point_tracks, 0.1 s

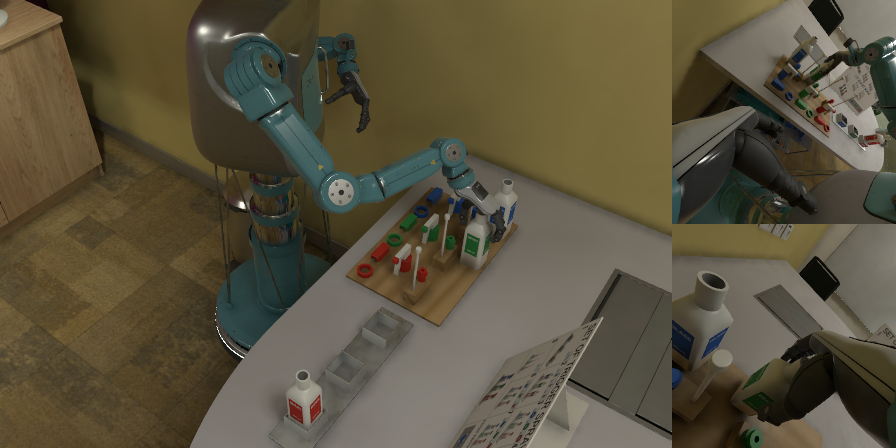R 350 10 1662, 1 72 69, 80 41 -44, 72, tips 15 3 124, 21 90 126, 4 90 125. L 26 -308 1914, -46 76 -47, -78 -60 -20, 96, tips 15 12 123, 21 -106 124, 4 -106 125. Base. Camera 1281, -1 -72 -69
0: (485.8, 189.7, 1.579)
1: (462.0, 219.3, 1.683)
2: (495.8, 234.8, 1.642)
3: (0.015, 0.003, 0.124)
4: (0.021, 0.090, 0.126)
5: (0.004, 0.090, 0.125)
10: (363.1, 84.8, 1.970)
11: (328.0, 99.9, 1.902)
12: (360.0, 126.0, 1.925)
13: (0.015, 0.012, 0.123)
14: (0.021, -0.106, 0.124)
15: (0.004, -0.106, 0.125)
base: (0.000, 0.000, 0.000)

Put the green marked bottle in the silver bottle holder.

0: (485.7, 189.7, 1.580)
1: (463.0, 219.8, 1.681)
2: (494.6, 234.3, 1.644)
3: (0.015, 0.007, 0.124)
4: (0.021, 0.087, 0.126)
5: (0.004, 0.086, 0.125)
10: (363.2, 84.9, 1.970)
11: (328.1, 100.1, 1.902)
12: (360.1, 126.2, 1.926)
